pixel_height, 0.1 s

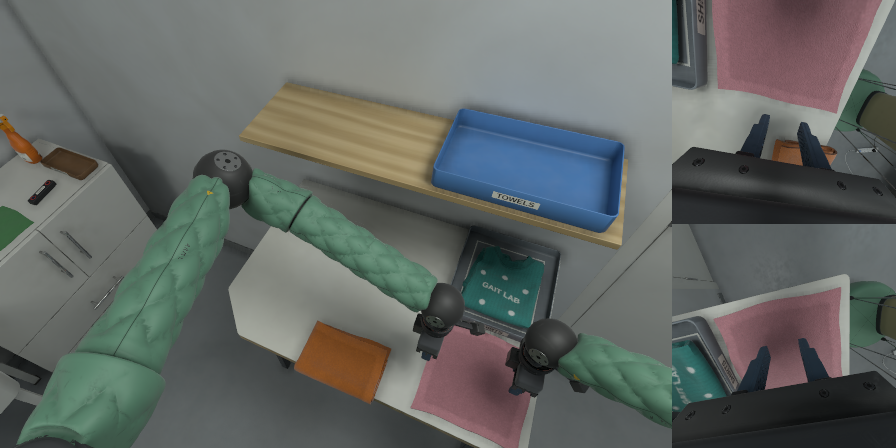R 342 966 275, -3 100 -3, -42 -4 -90, 41. L 158 965 356, -1 100 -4, -42 -4 -91, 40. Base. Camera 1072, -5 79 61, 100 7 0

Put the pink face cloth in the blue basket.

R526384098502500498500 L438350100503500499500 B500500500
